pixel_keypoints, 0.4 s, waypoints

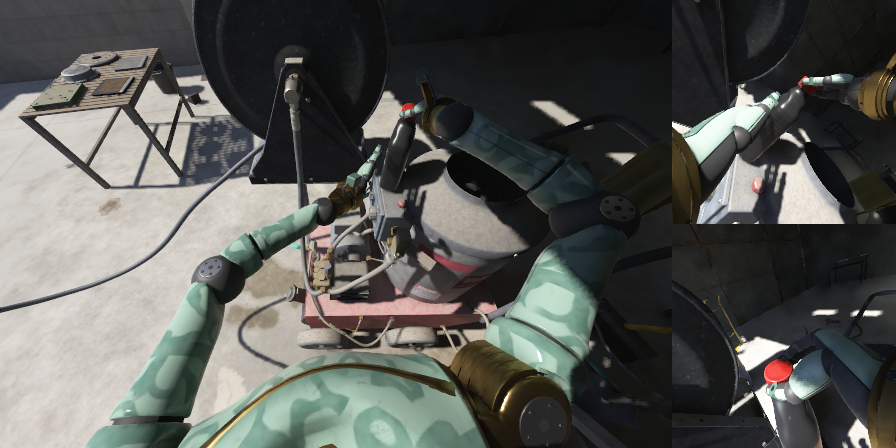R 174 -266 521, -49 -29 82, 82 -47 33, 32, tips 10 17 104, 16 61 105, 2 62 105. L 139 -117 514, 99 -6 12, 12 76 -63, 25, tips 47 -87 62, 22 -121 81, 4 -129 85. Head -14 54. Camera 1341, 0 -57 -82

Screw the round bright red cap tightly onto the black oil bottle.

R629323485570339484581332478t507536485i501475491m501485495 L508425498562434494556413503t501500500i500499500m500500499
